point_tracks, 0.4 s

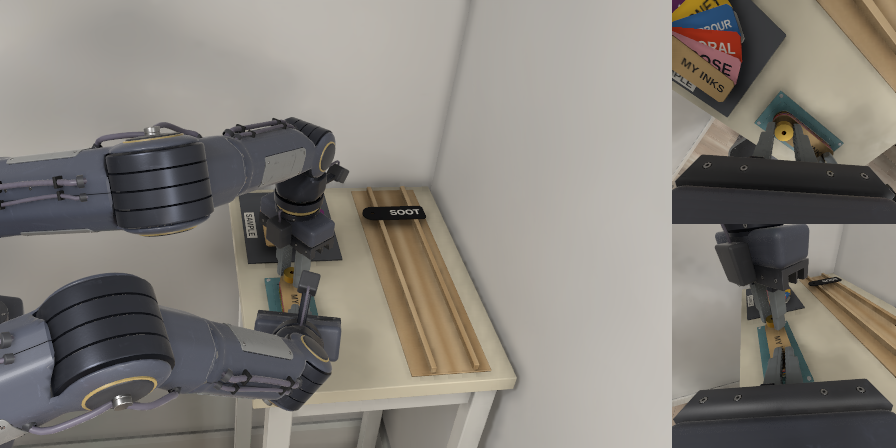R -52 128 1119, -1 -19 98, 99 10 3, 4. L -67 74 1183, -10 79 60, 70 49 -52, 25. Base. Camera 825, 10 -79 -61
0: (295.8, 340.7, 1.001)
1: (290.4, 311.7, 1.118)
2: (307.1, 313.4, 1.119)
10: (296.7, 208.1, 1.111)
11: (301.1, 279.3, 1.171)
12: (281.2, 264.0, 1.195)
base: (0.000, 0.000, 0.000)

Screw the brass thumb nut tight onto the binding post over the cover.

0: (295.5, 341.7, 1.002)
1: (289.1, 313.0, 1.120)
2: (307.8, 314.9, 1.120)
10: (297.0, 208.0, 1.111)
11: (292.6, 279.2, 1.170)
12: (289.6, 263.9, 1.197)
